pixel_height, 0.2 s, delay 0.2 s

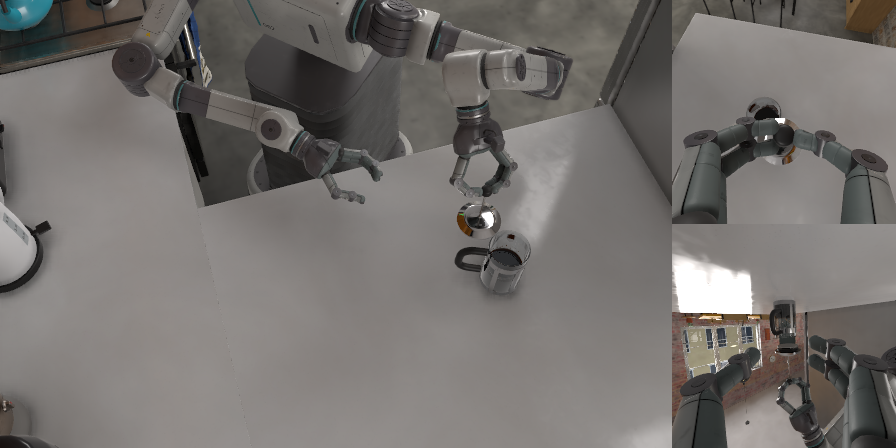R 29 1372 888, 83 24 -50, 51 0 86, 52, tips 0 -35 146, 12 34 147, -12 35 147. L 251 1211 763, 21 80 -57, -92 -3 -38, 12, tips 0 17 130, 12 -13 131, -12 -12 130. Camera 1490, -2 87 50, 100 3 0

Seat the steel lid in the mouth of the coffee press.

R365185118500500500501t500500500i500500500m500500500 L512207274499495500488t500491495i500507496m500506497
